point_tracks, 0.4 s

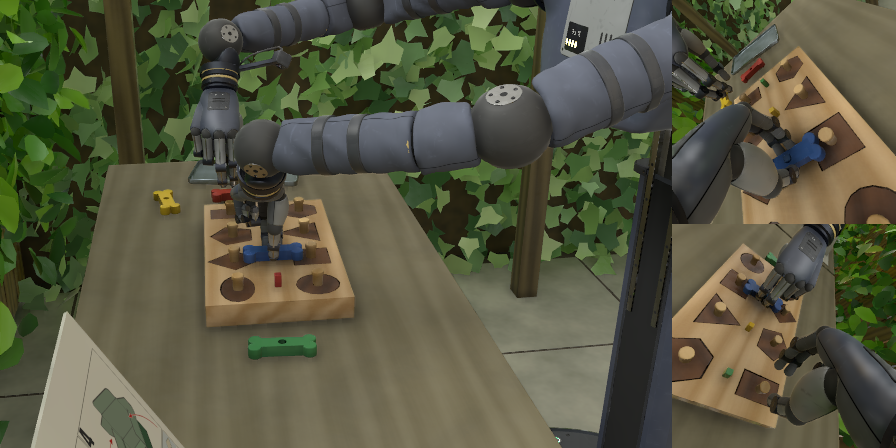R -173 -81 1401, 0 91 40, 3 40 -91, 29, tips 14 25 124, 23 69 125, 6 69 125, -10 41 66, -22 39 59. L -93 33 1265, 0 90 44, 14 44 -89, 16, tips 15 -30 124, 24 -61 125, 7 -62 125, -10 -42 56, -22 -41 51. Base. Camera 594, 1 -92 -40
0: (225.3, 101.9, 1.353)
1: (230.0, 168.2, 1.424)
2: (227.4, 178.8, 1.379)
3: (0.014, 0.025, 0.124)
4: (0.023, 0.069, 0.125)
5: (0.006, 0.069, 0.125)
6: (-0.010, 0.041, 0.066)
7: (-0.022, 0.039, 0.059)
10: (269.1, 169.7, 1.212)
11: (272.7, 250.9, 1.249)
12: (270.8, 239.5, 1.281)
13: (0.015, -0.030, 0.124)
14: (0.024, -0.061, 0.125)
15: (0.007, -0.062, 0.125)
16: (-0.010, -0.042, 0.056)
17: (-0.022, -0.041, 0.051)
base: (0.000, 0.000, 0.000)

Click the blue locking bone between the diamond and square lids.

0: (225.4, 101.8, 1.353)
1: (230.1, 168.2, 1.424)
2: (227.5, 178.8, 1.379)
3: (0.015, 0.025, 0.124)
7: (-0.021, 0.039, 0.059)
10: (269.4, 174.7, 1.215)
11: (272.6, 253.0, 1.258)
12: (271.5, 246.6, 1.277)
13: (0.018, -0.059, 0.112)
14: (0.021, -0.045, 0.120)
15: (0.006, -0.047, 0.119)
16: (-0.011, -0.043, 0.056)
17: (-0.022, -0.042, 0.051)
